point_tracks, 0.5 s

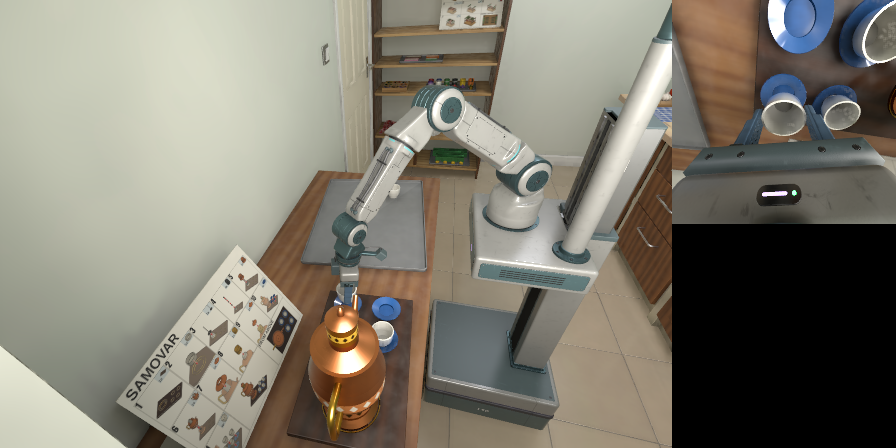R 30 190 955, -2 79 61, 6 61 -79, 58. Camera 827, -8 -79 -61
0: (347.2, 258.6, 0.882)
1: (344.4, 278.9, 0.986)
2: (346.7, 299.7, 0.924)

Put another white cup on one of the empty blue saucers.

0: (347.6, 264.0, 0.895)
1: (345.0, 284.7, 0.995)
2: (347.0, 302.9, 0.941)
